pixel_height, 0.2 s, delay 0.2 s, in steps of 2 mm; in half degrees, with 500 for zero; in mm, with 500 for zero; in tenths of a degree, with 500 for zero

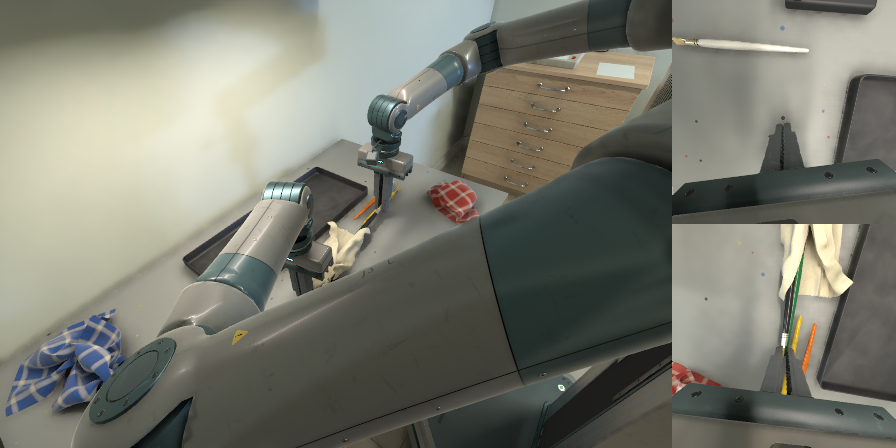R 98 563 686, 0 100 0, -81 0 58, 9. L -95 581 404, 0 100 0, -90 0 44, 3. Base. Camera 1378, -3 67 74, 100 5 0

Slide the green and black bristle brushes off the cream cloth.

R393197407500503500491 L299303399500500500498 B500500500
